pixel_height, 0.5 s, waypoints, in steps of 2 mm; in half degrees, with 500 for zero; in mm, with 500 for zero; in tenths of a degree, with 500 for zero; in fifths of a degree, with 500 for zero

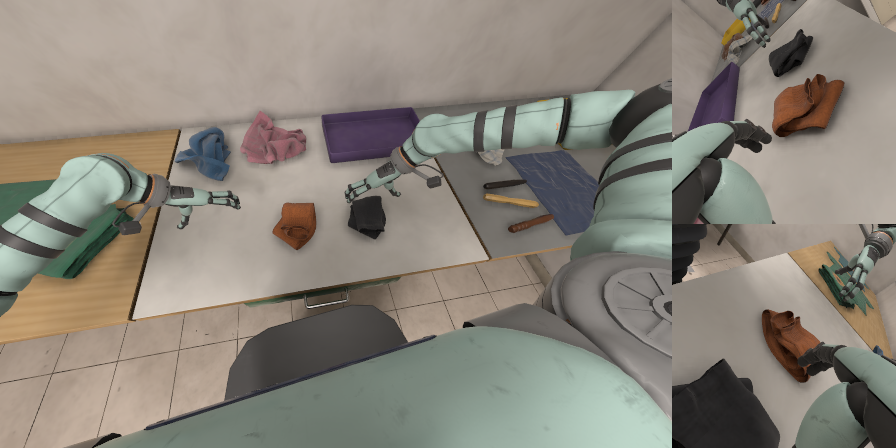R 111 482 362, 0 100 0, -99 0 -15, 81, tips 13 -27 92, 17 107 92, 3 108 92. L -294 471 291, 0 100 0, -89 0 -46, 81, tips 13 27 92, 17 -105 93, 3 -107 93. Base. Head -15 55. Camera 1397, 2 86 51, 100 -2 0

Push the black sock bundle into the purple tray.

R372198455500497500500t500499500i500499502m500499502 L251209461500517500500t500500500i500499500m500500501 B500500500
